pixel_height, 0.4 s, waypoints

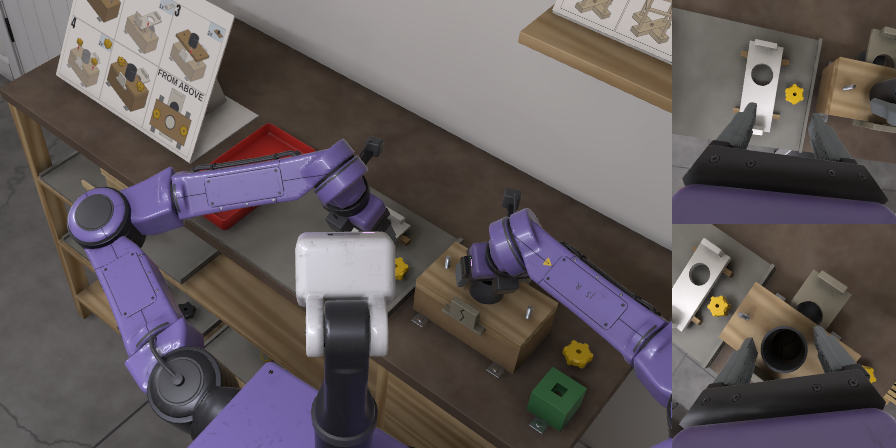R 249 1086 907, -3 89 46, 100 0 8, 80. L 59 1055 973, 26 91 31, 76 0 -65, 74. Base. Camera 1199, 1 73 68, 100 -1 0

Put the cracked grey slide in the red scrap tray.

R487279102 L367230144 B500500500
